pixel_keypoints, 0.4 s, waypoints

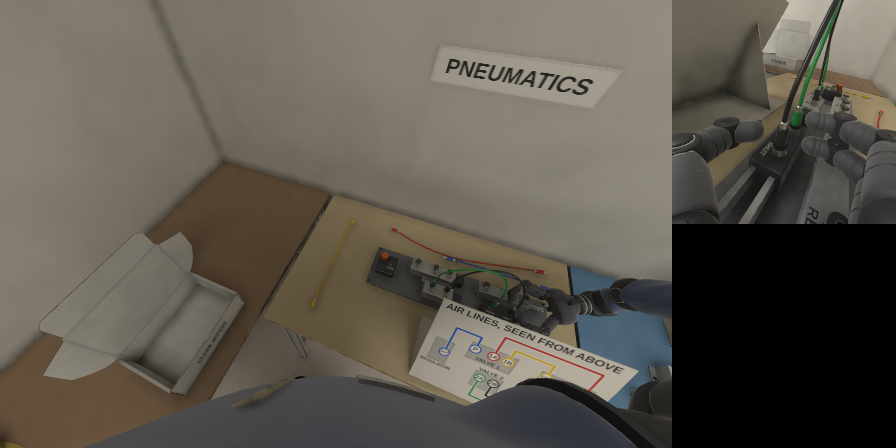R 569 273 834, -99 11 11, -4 -85 52, 42, tips 0 -33 159, 15 32 160, -15 32 160. Base. Camera 923, -1 -60 -80

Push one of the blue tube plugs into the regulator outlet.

R731606463689630499681596506t500500499i500500500m500500500 B500500500
